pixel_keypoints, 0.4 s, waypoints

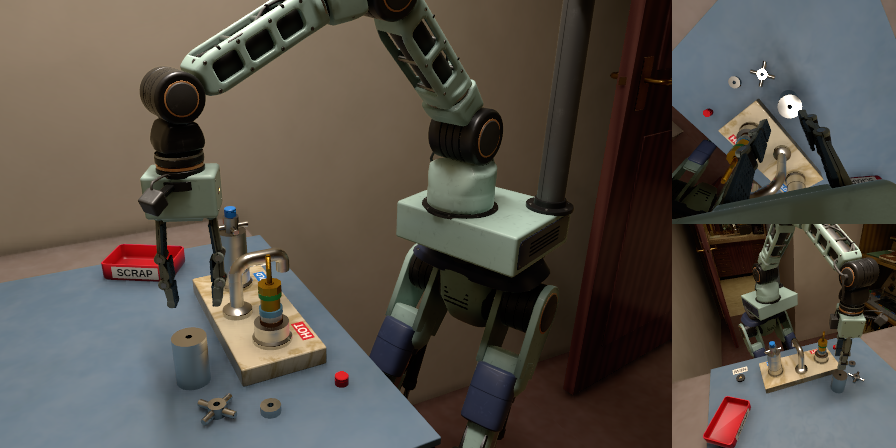R -204 96 855, 1 92 39, -100 3 -5, 51. Base. Camera 581, 0 -92 -39

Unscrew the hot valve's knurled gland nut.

R408403516435525501392516530
